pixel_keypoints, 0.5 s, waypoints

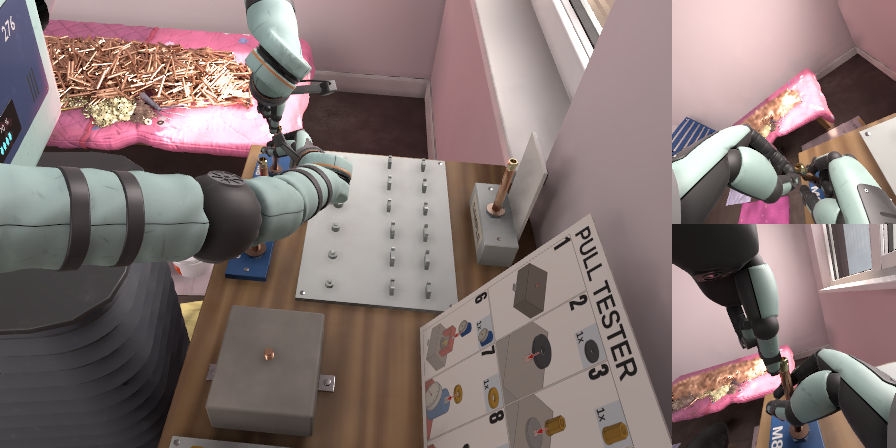R -121 -139 967, -82 0 58, 45 -63 63, 0, tips 13 30 105, 14 48 105, 5 37 62. L -112 -169 930, -5 69 72, 37 68 -63, 0, tips 13 -34 103, 14 -44 104, 6 -36 58. Base. Camera 668, 4 -69 -72

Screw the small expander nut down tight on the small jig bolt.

R486375500t500501499i500500500m500500501 L432261500438361497433347503t500511502i499489502m499500505 B500500500
